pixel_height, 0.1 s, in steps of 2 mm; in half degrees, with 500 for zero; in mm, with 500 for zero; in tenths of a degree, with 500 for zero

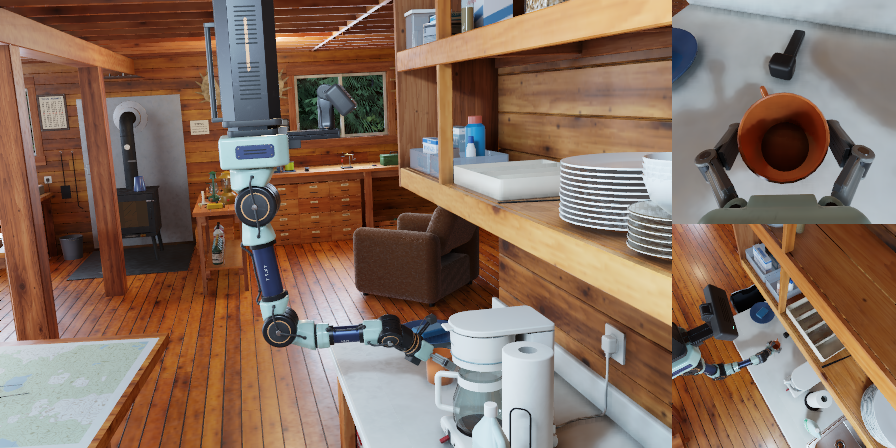R 281 799 1850, 70 60 38, 48 0 -88, 96. Base. Camera 1751, -1 19 98, 100 5 0

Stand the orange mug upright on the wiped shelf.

R442361476
